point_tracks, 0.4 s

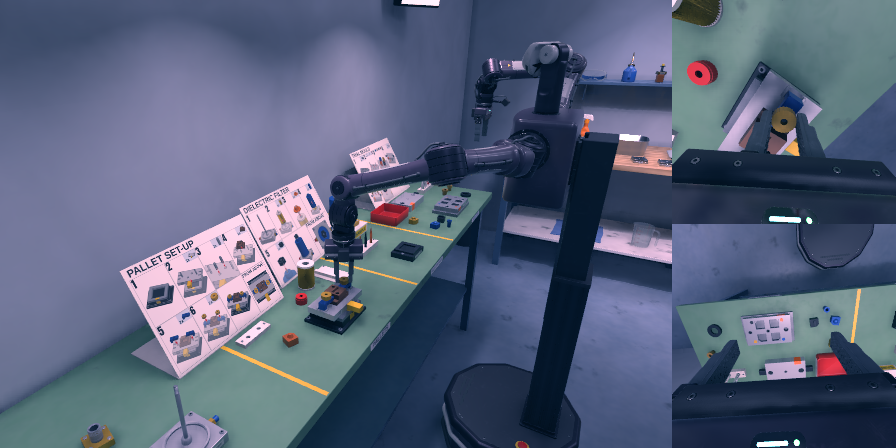R 617 -376 1841, 2 92 39, -52 34 -78, 110. L 24 162 1302, 2 92 39, 100 -1 -2, 28. Base. Camera 766, -2 -92 -39
0: (483.1, 105.8, 1.794)
1: (483.6, 132.1, 1.892)
2: (475.7, 137.6, 1.790)
10: (342.6, 240.8, 1.254)
11: (351.0, 276.8, 1.301)
12: (334.9, 276.9, 1.302)
base: (0.000, 0.000, 0.000)

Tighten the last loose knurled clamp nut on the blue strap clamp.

0: (483.0, 105.8, 1.794)
1: (483.6, 132.0, 1.892)
2: (475.7, 137.6, 1.790)
10: (342.5, 241.2, 1.254)
11: (353.2, 278.5, 1.294)
12: (332.7, 276.0, 1.309)
